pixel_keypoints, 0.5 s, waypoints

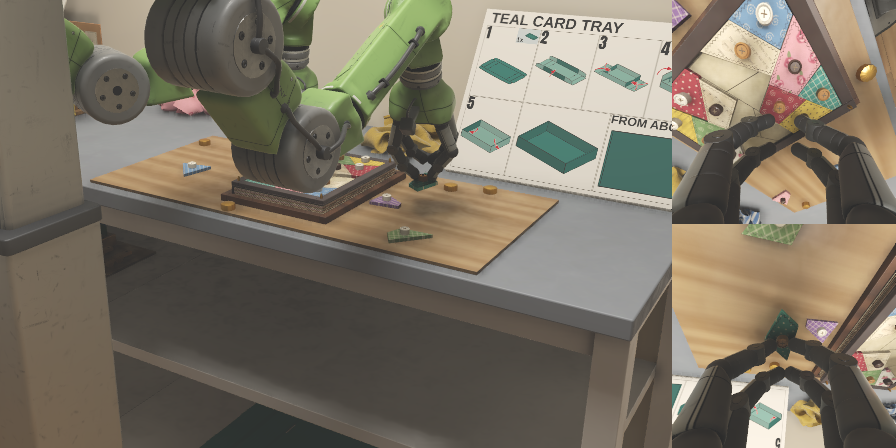R 135 -91 1320, 11 75 65, -95 -11 29, 11, tips 18 -15 146, 18 13 147, -18 7 146, -18 -6 146. L -84 -118 1414, -8 87 49, -94 10 -33, 21, tips 18 19 147, 18 -18 146, -18 -16 146, -18 17 146. Base. Camera 476, 0 -93 -37

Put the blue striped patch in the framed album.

R565301519561399524544401511t500501499i500497499m500498499r500502499 L396276530385374538406372534t500500500m500498501r500501500 B500500500
